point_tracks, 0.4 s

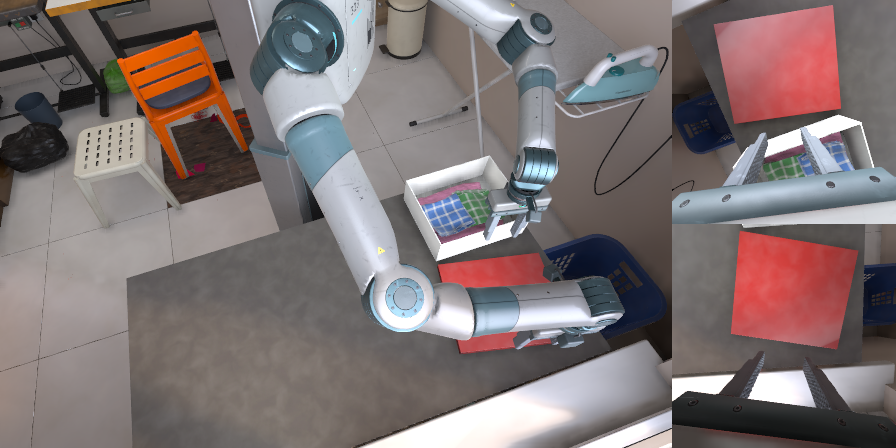R 449 260 892, 6 50 86, 99 -12 0, 71. L 431 23 1043, 7 55 83, -99 12 0, 61. Base. Camera 1048, -7 -53 -85
0: (557.7, 323.9, 0.789)
1: (515.2, 341.6, 0.892)
2: (555.4, 336.9, 0.892)
10: (513.9, 204.7, 0.943)
11: (484.6, 233.7, 1.043)
12: (515.2, 230.0, 1.043)
base: (0.000, 0.000, 0.000)

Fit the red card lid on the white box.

0: (549.3, 330.7, 0.825)
1: (509.3, 347.0, 0.928)
2: (548.0, 342.4, 0.928)
10: (509.1, 214.7, 0.979)
11: (481.2, 241.7, 1.079)
12: (510.8, 238.2, 1.079)
